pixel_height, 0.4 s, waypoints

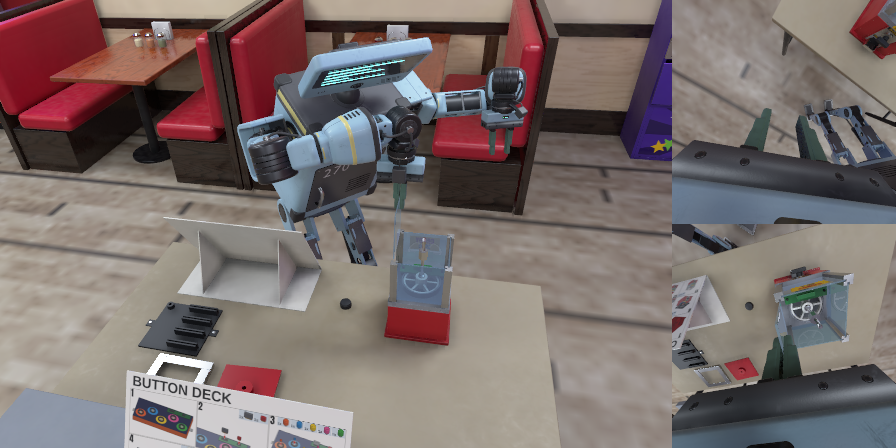R 127 701 1055, -2 100 -8, 97 0 -22, 2. L 464 729 1369, 1 99 -17, -99 -1 -11, 36. Base. Camera 1074, -3 58 81, 100 5 0

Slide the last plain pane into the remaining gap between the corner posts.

R399203366500500500498 L498149344 B500500500
